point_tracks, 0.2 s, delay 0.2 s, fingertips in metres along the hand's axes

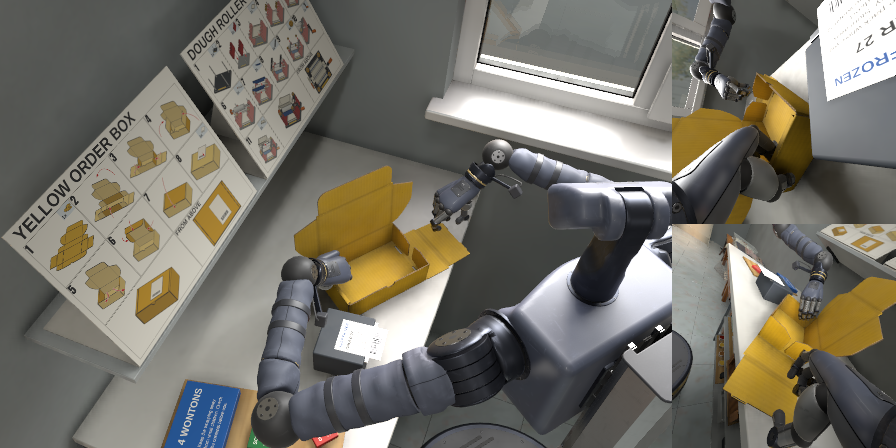R 281 9 1637, -12 69 71, -86 28 -43, 30, tips 16 16 107, 16 78 108, 6 44 75, -10 40 66, -21 39 60. L -19 138 1525, -23 26 94, -92 27 -30, 4, tips 14 -36 124, 18 -56 125, 4 -54 125, -13 -52 122, -27 -52 109. Base. Camera 1286, 0 -65 -76
0: (458.6, 192.0, 1.552)
1: (454.0, 223.7, 1.648)
2: (438.4, 229.4, 1.626)
3 thumb: (0.016, 0.016, 0.107)
4 index: (0.016, 0.078, 0.108)
5 middle: (0.006, 0.044, 0.075)
6 ring: (-0.010, 0.040, 0.066)
7 little: (-0.021, 0.039, 0.060)
10: (339.2, 271.8, 1.412)
11: (322.5, 282.8, 1.521)
12: (331.7, 279.9, 1.528)
13 thumb: (0.014, -0.036, 0.124)
14 index: (0.018, -0.056, 0.125)
15 middle: (0.004, -0.054, 0.125)
16 ring: (-0.013, -0.052, 0.122)
17 little: (-0.027, -0.052, 0.109)
base: (0.000, 0.000, 0.000)

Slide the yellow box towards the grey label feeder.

0: (458.6, 192.0, 1.552)
1: (454.0, 223.8, 1.647)
2: (438.4, 229.4, 1.626)
4 index: (0.016, 0.079, 0.107)
5 middle: (0.006, 0.043, 0.074)
6 ring: (-0.010, 0.040, 0.067)
10: (339.2, 271.7, 1.412)
11: (321.2, 283.2, 1.520)
12: (333.0, 279.4, 1.529)
13 thumb: (0.016, -0.032, 0.125)
14 index: (0.020, -0.060, 0.126)
15 middle: (0.004, -0.058, 0.126)
16 ring: (-0.013, -0.056, 0.122)
17 little: (-0.027, -0.056, 0.109)
